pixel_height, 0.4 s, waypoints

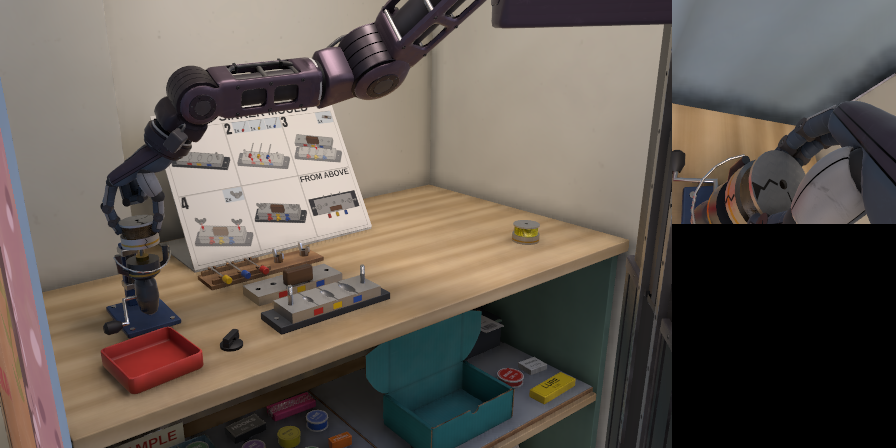R -287 264 840, 0 100 0, -100 0 6, 37, tips 13 13 104, 20 63 105, 5 62 105, -8 34 53, -18 33 47. Base. Camera 422, -1 31 95, 100 3 0

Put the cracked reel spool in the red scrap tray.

R132198201500500500485t501522496i499487498m500486496r500500498l500500497 B500500500
